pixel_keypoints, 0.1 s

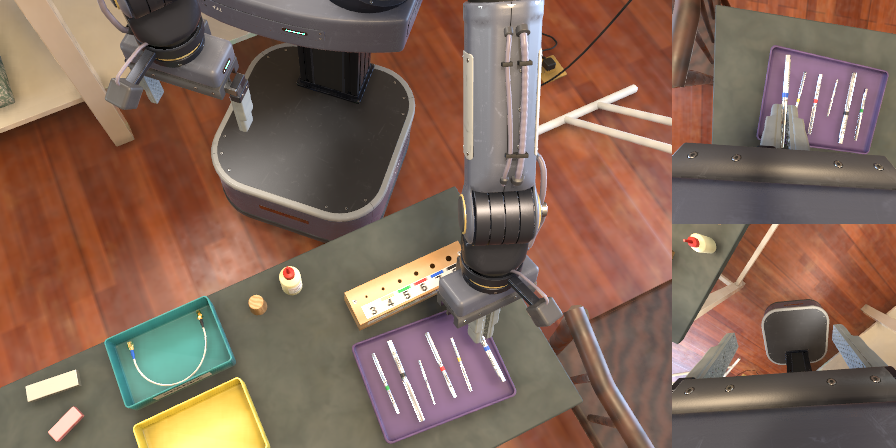R -167 -145 758, 1 37 93, -94 -31 13, 110. L 189 138 811, 9 68 73, -90 37 -23, 5. Camera 877, -1 -37 -93

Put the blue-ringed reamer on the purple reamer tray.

R339229500412345500316300500 L641574532633668523648659519
